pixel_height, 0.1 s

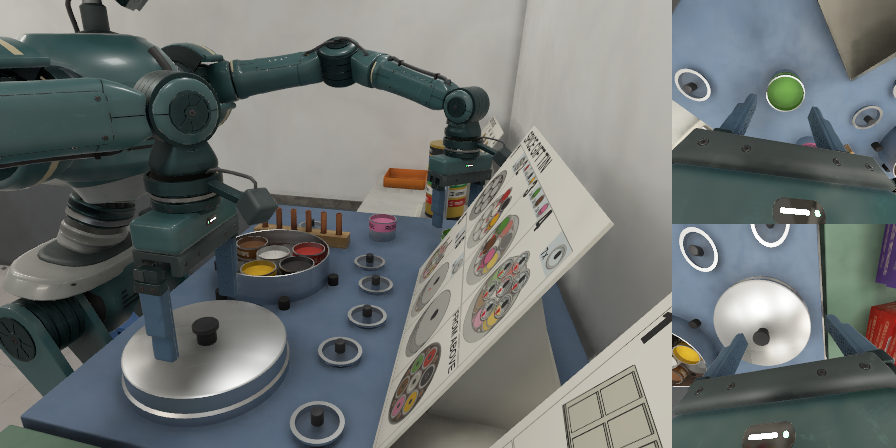R -141 254 397, -1 100 0, -26 0 -97, 110. L 229 293 792, 1 100 0, -91 1 -42, 72. Base. Camera 365, 0 36 93, 100 0 0

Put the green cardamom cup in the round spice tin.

L455219068 B500500500
